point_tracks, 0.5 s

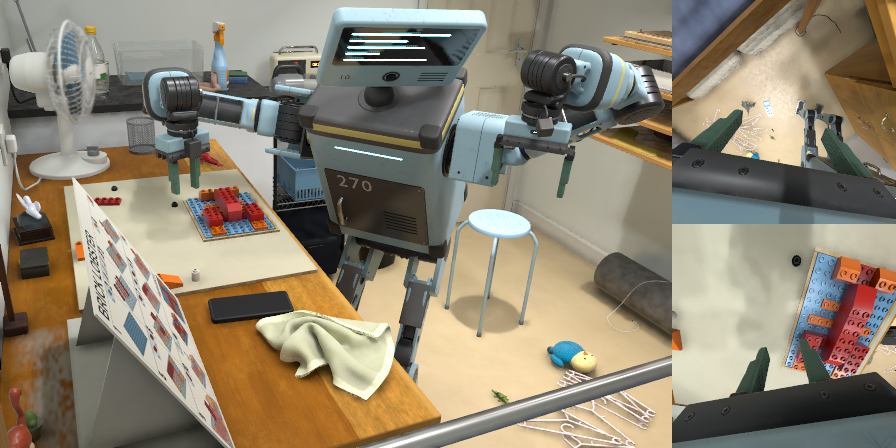R -337 -86 1416, -5 91 42, 65 -29 70, 42. L 359 -75 1187, -5 91 42, -91 -21 36, 110. Base. Camera 645, 5 -91 -42
0: (181.4, 132.7, 1.365)
1: (172.9, 188.0, 1.394)
2: (195.6, 181.0, 1.438)
10: (538.1, 120.8, 1.137)
11: (492.0, 176.6, 1.211)
12: (562.5, 189.8, 1.164)
base: (0.000, 0.000, 0.000)

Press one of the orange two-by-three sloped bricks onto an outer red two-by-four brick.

0: (130.6, 142.8, 1.299)
1: (121.2, 199.8, 1.332)
2: (149.6, 193.9, 1.368)
10: (538.0, 120.8, 1.137)
11: (491.9, 176.6, 1.211)
12: (562.4, 189.8, 1.164)
